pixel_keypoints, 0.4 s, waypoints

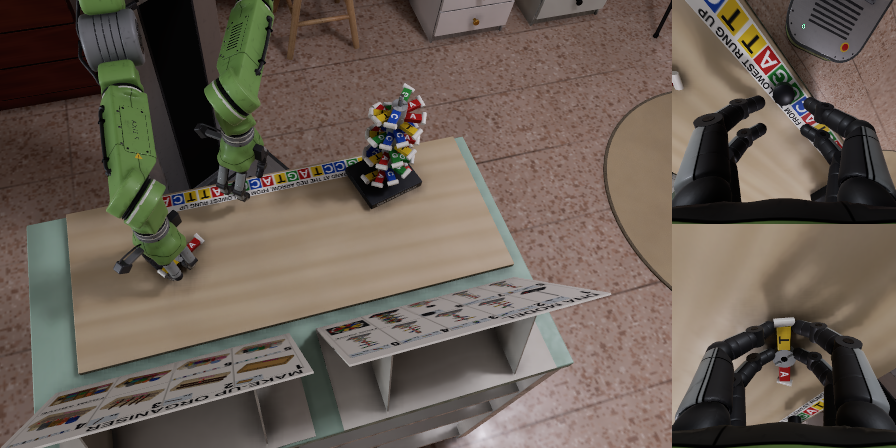R -320 77 1128, -3 46 89, -80 -54 25, 18, tips 18 -16 146, 18 17 146, -18 18 146, -18 -18 146. L -188 -90 1194, -6 49 87, 39 -79 47, 42, tips 18 29 146, 18 -29 146, -18 -29 147, -18 29 147. Base. Camera 1063, 6 -49 -87

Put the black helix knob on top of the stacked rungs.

R331487443351537451341528447t501511495i500484493m500482493r500518493 L403381500414419499402449501i500500500m500500500r500500500 B500500500
